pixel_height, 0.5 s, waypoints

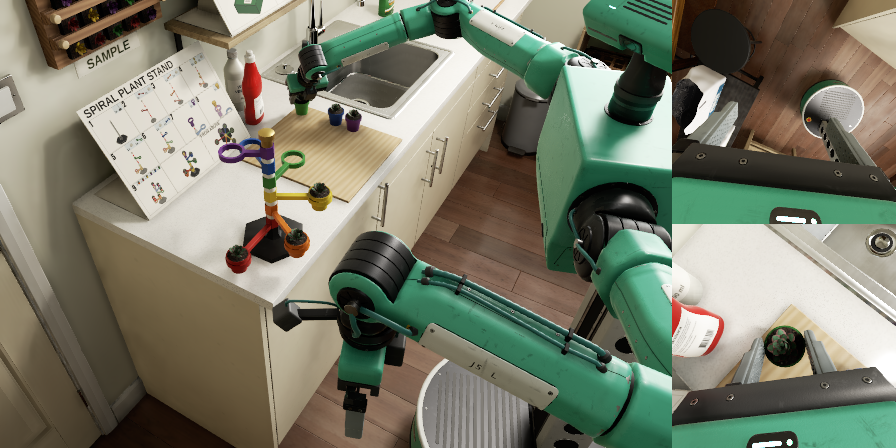R -81 907 1503, -20 84 51, 93 0 36, 49. L 48 644 385, 0 100 0, 18 0 98, 110. Base. Camera 979, 2 69 73, 100 -3 0

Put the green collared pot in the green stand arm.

R300099161500430500496 L361384335500500500500 B500500500
